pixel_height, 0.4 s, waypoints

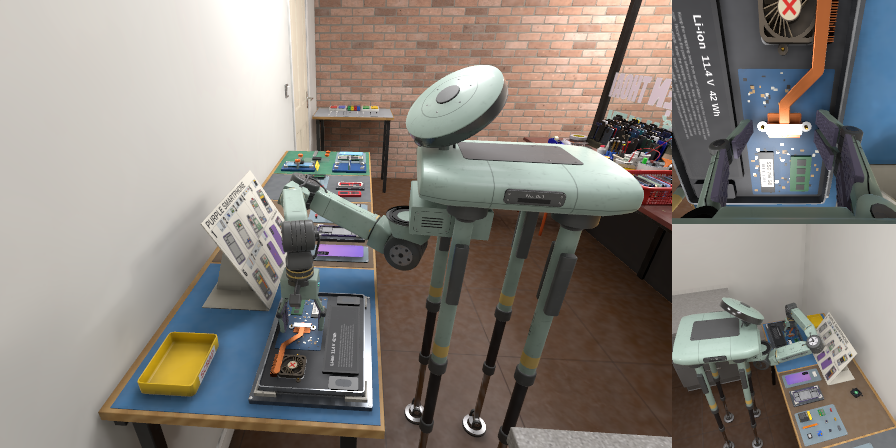R -82 621 692, 0 100 0, -100 0 7, 78. Base. Camera 651, 0 45 89, 100 0 0

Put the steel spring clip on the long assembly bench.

R302322030500500500478
